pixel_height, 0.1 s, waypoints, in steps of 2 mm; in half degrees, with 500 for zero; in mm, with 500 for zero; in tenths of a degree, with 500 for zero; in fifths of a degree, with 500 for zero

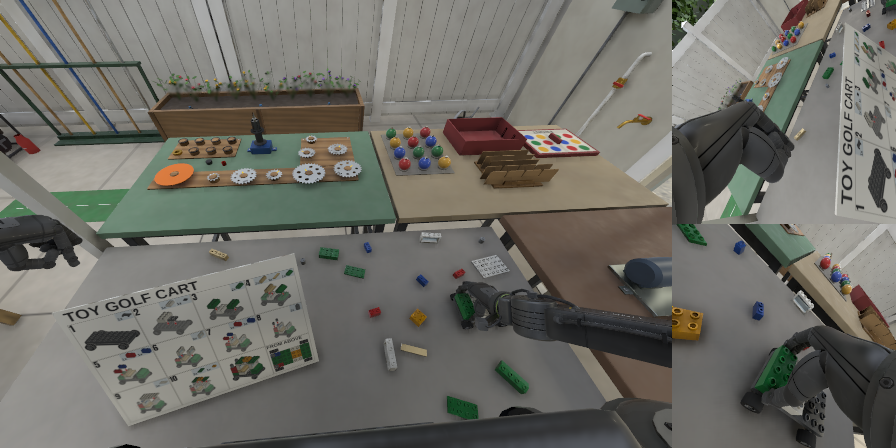R 353 626 256, 1 100 -2, -6 2 100, 57, tips 13 6 105, 20 76 106, 5 75 105, -9 36 47, -18 35 42. L -442 341 214, 0 100 0, -51 0 -86, 0, tips 18 -37 67, 15 -40 105, 5 -37 63, -8 -34 56, -19 -32 50. Base. Head -4 49. Camera 1434, 0 75 66, 100 0 0

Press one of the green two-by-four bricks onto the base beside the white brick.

R465307399500499500485t503538491i499480499m500479496r501499501l501499501 L071260546500501500500t501499501i500500500m500500500r500500500l500500501 B500500500
